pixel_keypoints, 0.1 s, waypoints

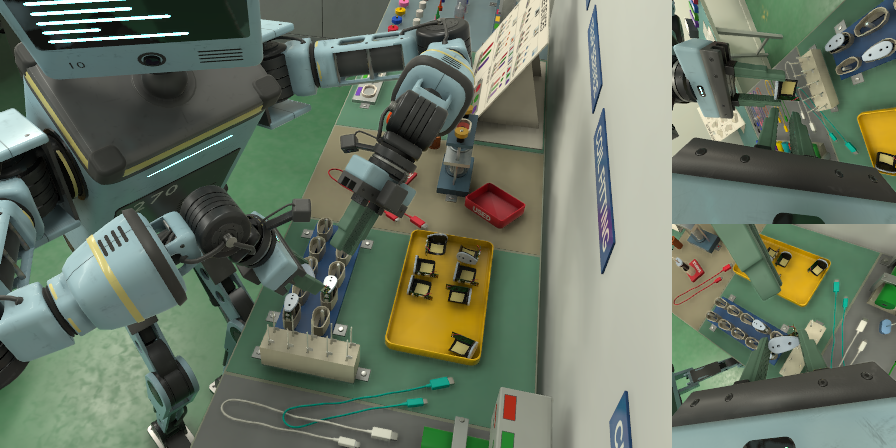R -44 76 996, 51 38 77, 47 62 -62, 40. L 13 29 991, -50 86 7, 64 32 70, 17. Base. Camera 1720, 0 -74 -67

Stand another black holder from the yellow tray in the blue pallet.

R446502536473545530481586535 L587454489566565511545557523 B500499500
